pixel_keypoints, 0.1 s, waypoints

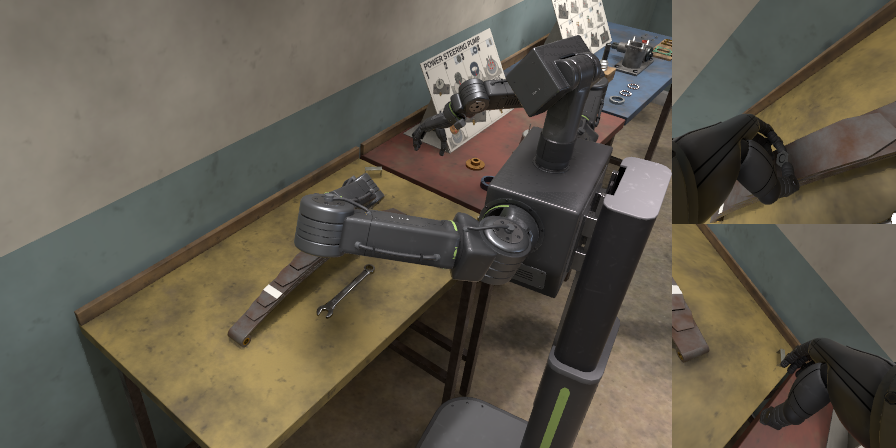R 259 -208 1704, -1 79 61, -90 -27 34, 58, tips 12 4 105, 18 75 105, 4 74 105, -10 75 102, -23 76 91. L -22 42 1472, 0 79 61, 90 26 -34, 5, tips 14 -26 90, 16 -50 91, 6 -37 59, -8 -34 53, -17 -32 48. Base. Camera 1038, 1 -79 -61

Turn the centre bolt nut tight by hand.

R596329500607392499578381501t500500500i500500500r500500501l500500500 L490464500493527499487523500t501492497i501509496m500500499r500500498l500500500 B501500500
